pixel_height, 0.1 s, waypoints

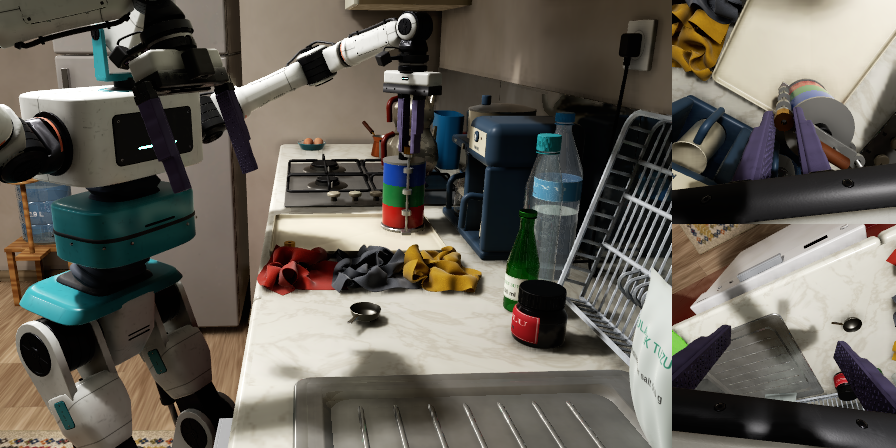R -162 176 820, 32 93 -19, 50 0 87, 128. L 166 234 1375, 0 100 0, -69 0 73, 23. Base. Camera 446, 0 29 96, 100 0 0

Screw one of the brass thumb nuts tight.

R215172270501500501500 L408146211500518500477 B499500500
